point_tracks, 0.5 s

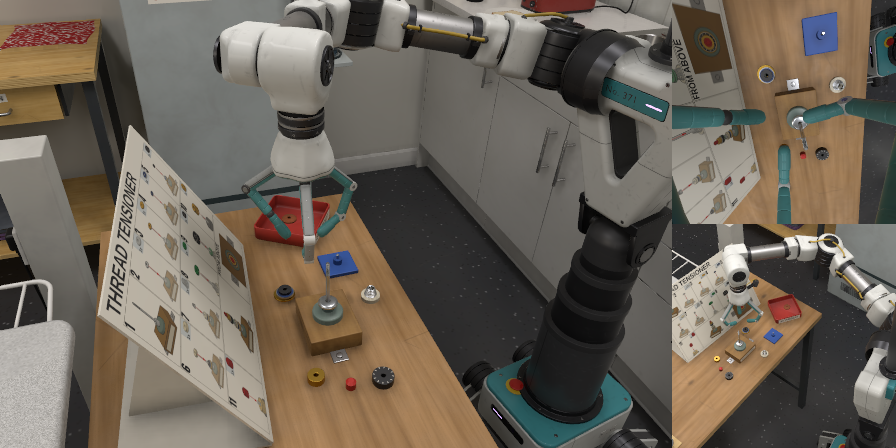R -46 44 826, -1 81 58, 92 23 -31, 46, tips 0 -29 167, 26 15 168, -25 15 168. Camera 640, 1 -81 -58
0: (302.2, 183.8, 0.756)
1: (284.7, 247.1, 0.836)
2: (324.6, 257.8, 0.816)
3: (0.000, -0.029, 0.167)
4: (0.026, 0.015, 0.168)
5: (-0.025, 0.015, 0.168)

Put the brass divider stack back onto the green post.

0: (283.5, 185.9, 0.790)
1: (272.5, 242.7, 0.878)
2: (302.5, 260.1, 0.844)
